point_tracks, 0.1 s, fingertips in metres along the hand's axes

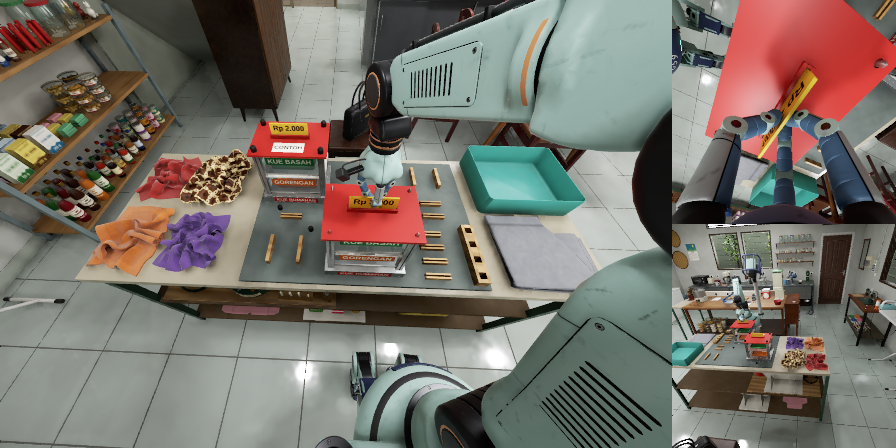R 93 -61 545, 1 58 82, 5 -81 58, 0, tips 0 -10 146, 5 4 146, -5 4 146. Base. Camera 1507, 0 -55 -84
0: (380.7, 157.5, 0.447)
1: (373.3, 200.9, 0.539)
2: (372.9, 194.8, 0.551)
3 thumb: (0.000, -0.010, 0.146)
4 index: (0.005, 0.004, 0.146)
5 middle: (-0.005, 0.004, 0.146)
base: (0.000, 0.000, 0.000)

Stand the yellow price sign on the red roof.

0: (380.6, 157.5, 0.447)
1: (373.3, 200.9, 0.539)
2: (372.9, 194.8, 0.550)
3 thumb: (0.000, -0.005, 0.143)
4 index: (-0.002, 0.000, 0.141)
5 middle: (0.002, 0.000, 0.141)
